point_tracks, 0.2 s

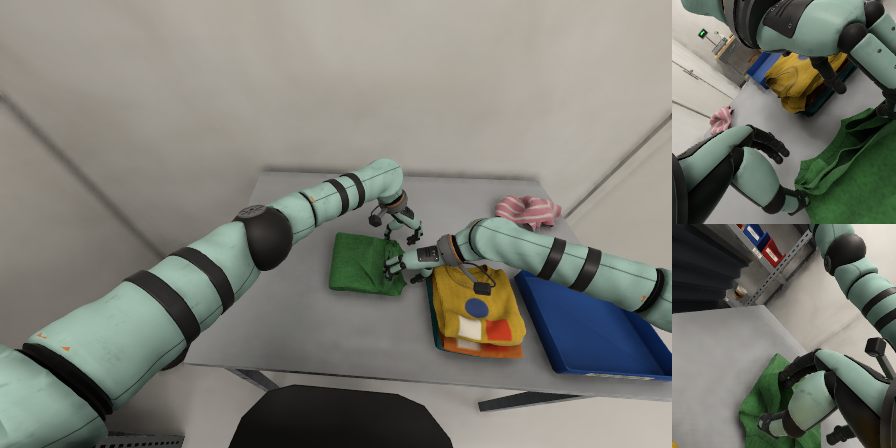R 150 123 575, -20 61 77, -97 -21 -9, 46, tips 13 10 104, 18 69 105, 3 68 105. L 166 39 659, -14 62 77, -98 -17 -4, 46, tips 13 -10 104, 18 -68 105, 3 -69 105. Base. Camera 591, -1 -64 -77
0: (425.6, 249.0, 0.483)
1: (414.1, 279.5, 0.578)
2: (386.8, 274.0, 0.572)
3: (0.013, 0.010, 0.104)
4: (0.018, 0.069, 0.105)
5: (0.003, 0.068, 0.105)
10: (415.6, 207.2, 0.566)
11: (385.8, 235.7, 0.658)
12: (410.4, 239.9, 0.660)
13: (0.013, -0.010, 0.104)
14: (0.018, -0.068, 0.105)
15: (0.003, -0.069, 0.105)
base: (0.000, 0.000, 0.000)

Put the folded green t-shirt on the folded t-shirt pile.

0: (425.3, 245.5, 0.476)
1: (413.8, 277.0, 0.571)
2: (386.0, 271.4, 0.565)
10: (415.7, 207.2, 0.567)
11: (385.8, 235.7, 0.658)
12: (410.5, 240.0, 0.660)
14: (0.018, -0.069, 0.106)
